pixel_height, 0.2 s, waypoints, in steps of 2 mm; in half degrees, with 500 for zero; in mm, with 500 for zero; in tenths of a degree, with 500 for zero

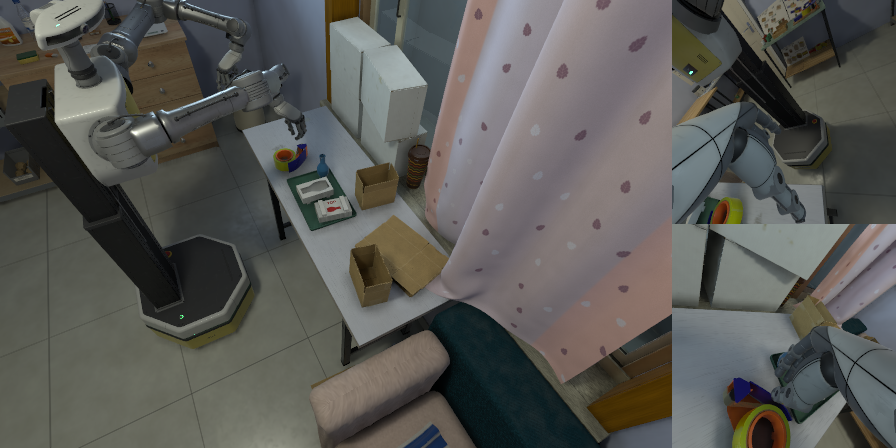R -170 977 1249, 0 100 0, 90 0 -43, 15, tips 16 35 135, 24 66 136, 6 66 135, -11 67 131. L -476 900 1490, 0 100 0, 60 0 80, 74, tips 9 10 133, 16 -112 134, 6 -47 80, -11 -43 71. Base. Camera 1881, 0 79 61, 100 0 0

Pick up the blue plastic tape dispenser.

R296134449500500500501t500500500i500500500m500500500 L229084491500500500501t500500500i501500501m500500500r500500500 B500500500
